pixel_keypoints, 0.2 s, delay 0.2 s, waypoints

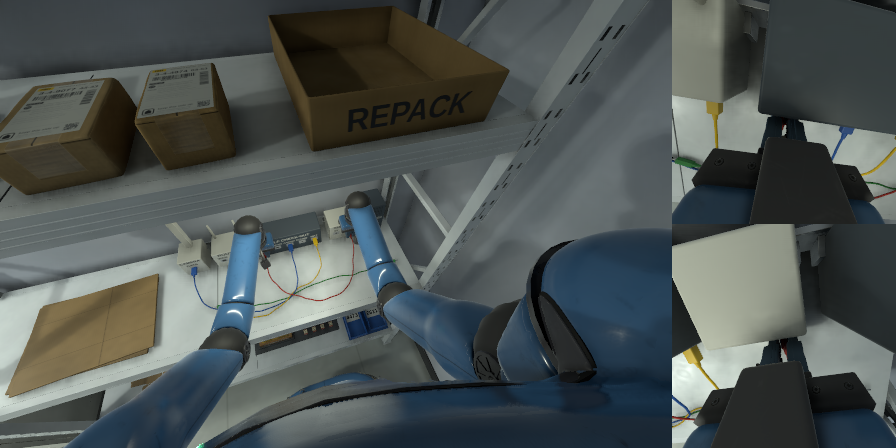R 55 35 958, -6 45 89, 96 -23 18, 13. L -262 110 899, -6 44 90, 96 -23 17, 11. Base. Camera 828, 0 -61 -79

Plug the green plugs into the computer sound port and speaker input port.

R517491500507514499518509501 L421524501434540502423545500 B500500500
